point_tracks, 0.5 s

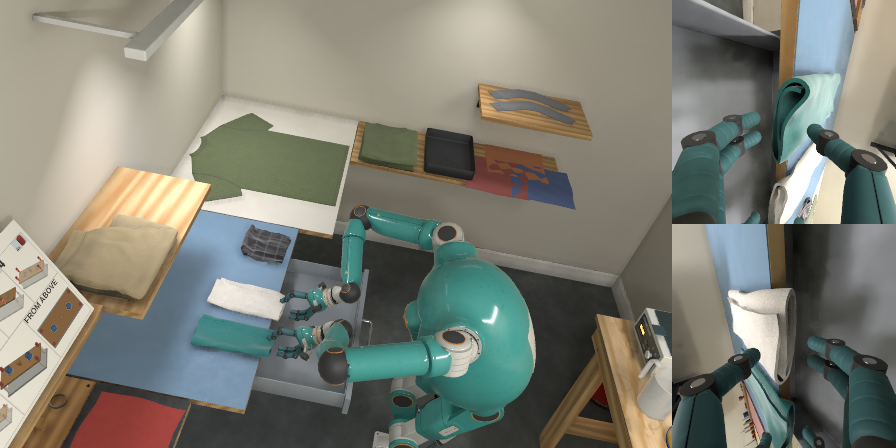R -163 289 2014, -89 26 37, 43 73 53, 52, tips 0 -35 145, 12 34 147, -12 34 147. L -192 391 1889, -89 25 37, -43 -74 -52, 51, tips 0 34 146, 12 -34 147, -12 -33 146. Base. Camera 2351, 13 -75 -64
0: (318.6, 299.0, 1.970)
1: (283.2, 299.5, 1.995)
2: (292.9, 313.1, 2.033)
3: (0.000, -0.035, 0.145)
4: (0.012, 0.034, 0.147)
5: (-0.012, 0.034, 0.147)
10: (308.3, 336.7, 1.845)
11: (270.7, 336.4, 1.871)
12: (281.1, 350.1, 1.908)
13: (0.000, 0.034, 0.146)
14: (0.012, -0.034, 0.147)
15: (-0.012, -0.033, 0.146)
base: (0.000, 0.000, 0.000)

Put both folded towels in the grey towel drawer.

0: (313.9, 298.4, 1.972)
1: (279.6, 300.5, 2.001)
2: (287.2, 311.1, 2.031)
3: (0.000, -0.025, 0.144)
4: (0.012, 0.025, 0.146)
5: (-0.012, 0.025, 0.146)
10: (302.1, 335.8, 1.846)
11: (265.5, 336.7, 1.875)
12: (274.3, 348.1, 1.906)
13: (0.000, 0.027, 0.145)
14: (0.012, -0.028, 0.146)
15: (-0.012, -0.028, 0.146)
